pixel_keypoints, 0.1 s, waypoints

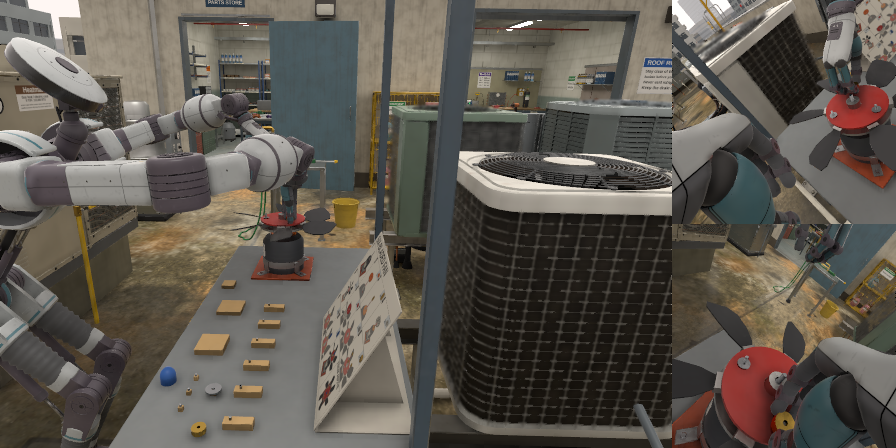R -152 -27 1436, -1 96 29, -11 -29 95, 16, tips 21 40 154, 34 76 154, 8 77 155. L -297 -237 1696, -1 95 31, -93 -12 34, 27, tips 21 -35 153, 34 -81 155, 9 -82 155. Base. Camera 637, 2 -95 -31

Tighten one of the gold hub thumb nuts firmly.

R453434500452488506453485496t502512497i499495498m500493498 L423363500420408499428409502t500500500i500499500m500501500 B500499500
